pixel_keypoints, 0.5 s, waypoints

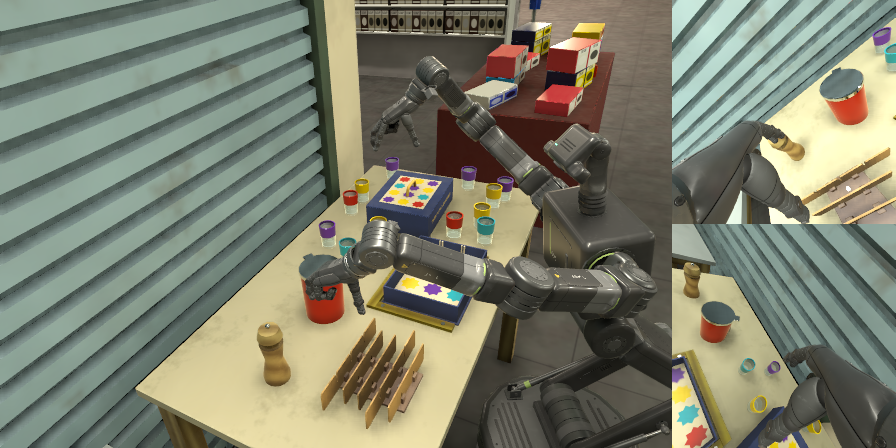R 174 -231 1458, 8 85 52, -100 7 4, 96, tips 15 -12 123, 23 106 124, 6 106 125, -10 40 66, -21 39 60. L 3 168 1097, 3 84 55, 86 25 -44, 96, tips 15 12 123, 23 -105 124, 6 -106 125, -10 -40 66, -21 -39 60. Base. Camera 970, -8 -85 -52

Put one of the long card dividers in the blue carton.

R558321500578378500539383500t500500500i500500500m500500500r500500500l500500500 L502591538518660545488643527t500477501i500527501m500524500r500500500l500500501 B500500500
